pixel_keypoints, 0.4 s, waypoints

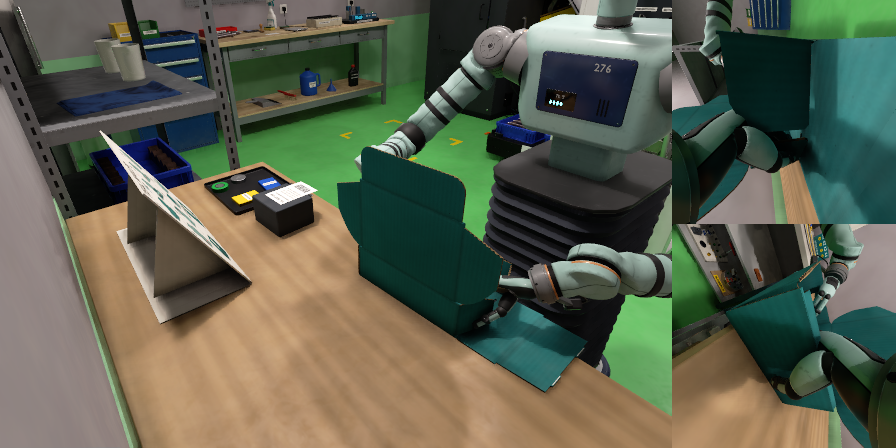R 103 69 911, -29 93 23, 60 37 -71, 5, tips 11 30 103, 18 47 103, 4 49 103. L 243 169 730, -60 80 8, 62 52 -59, 0, tips 10 -32 103, 18 -40 104, 4 -45 106. Base. Camera 1355, -4 -85 -52

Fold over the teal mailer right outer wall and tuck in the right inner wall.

R562470500541544498547549503t503514496i499495498m500497499 L677563504639648501629637501t504484494i498507496m500506498 B500500500
